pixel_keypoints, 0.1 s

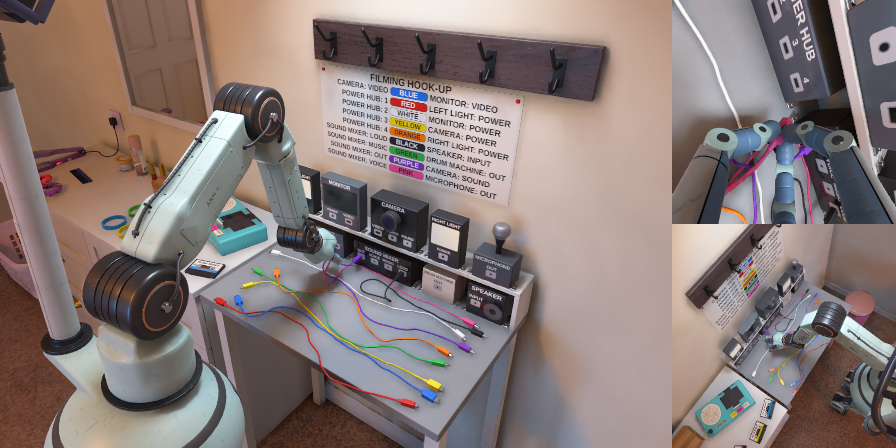R -12 81 1427, 32 23 92, 91 -34 -23, 6, tips 0 -12 146, 5 3 143, -12 8 147. Base. Camera 863, -4 -86 -51

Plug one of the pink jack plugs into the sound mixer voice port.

R484534488501549485506546485t500508496i496498498m510492495 B500500500
